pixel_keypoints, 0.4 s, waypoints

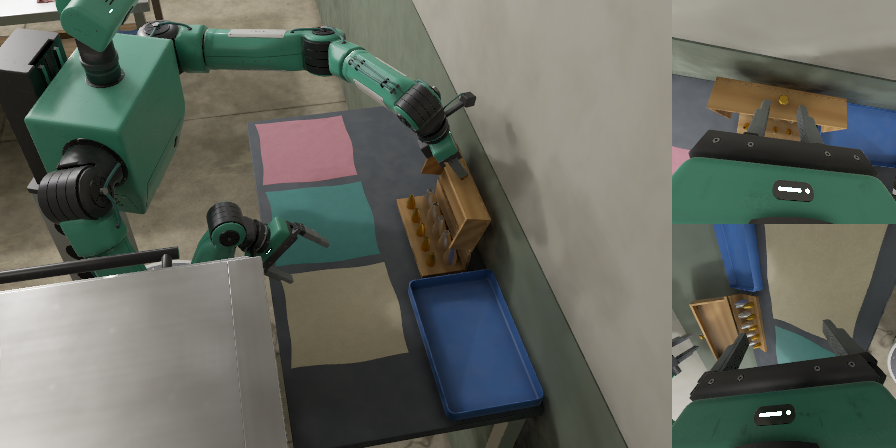R -66 78 1439, 71 36 60, -65 66 38, 110. L 268 -131 1479, 50 49 71, 18 75 -64, 40. Base. Camera 2126, 0 -66 -75

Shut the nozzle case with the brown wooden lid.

R425523500 L600363501626425501618396501 B500500500
